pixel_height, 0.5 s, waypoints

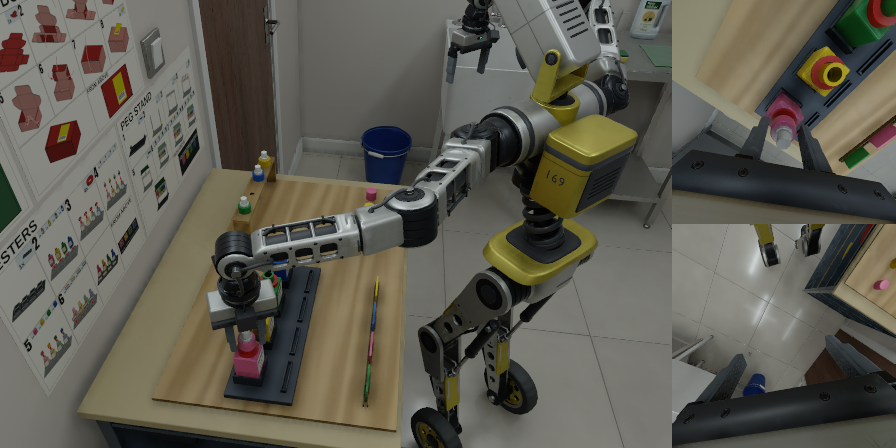R 373 604 1388, 0 100 0, -82 0 -57, 110. L -143 773 596, 0 100 0, 95 0 31, 41. Base. Camera 899, 1 64 77, 100 -2 0

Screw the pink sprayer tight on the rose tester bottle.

L246339126500379501500 B500500500
